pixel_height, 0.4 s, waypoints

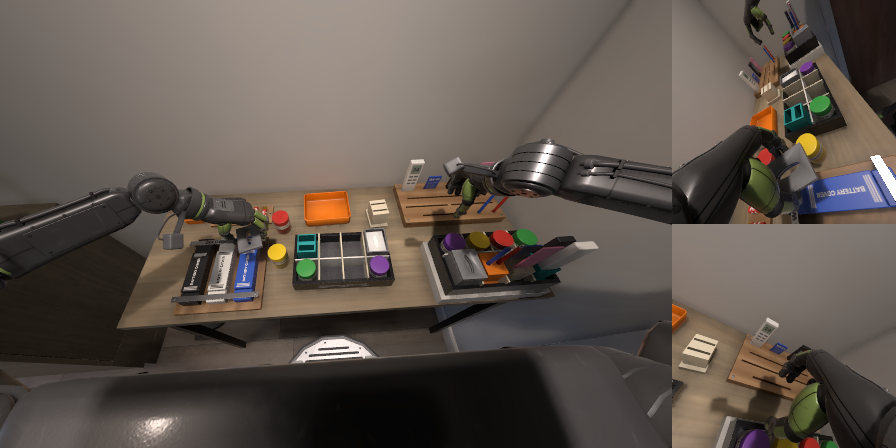R 293 419 352, 0 100 0, 19 0 98, 57, tips 15 11 125, 24 83 126, 6 83 126, -10 40 66, -22 39 59. L -226 497 299, 0 100 0, -93 0 -36, 54, tips 15 -12 125, 24 -81 125, 7 -81 125, -10 -42 56, -22 -42 51. Base. Head -3 56. Camera 620, 0 83 56, 100 0 0

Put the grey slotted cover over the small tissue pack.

R456200201499501500501t500500500i500501500r500500500l501501500 L286235123501511500486t502488499i499505500m500506499r500499499l501500500 B500500500 E500497
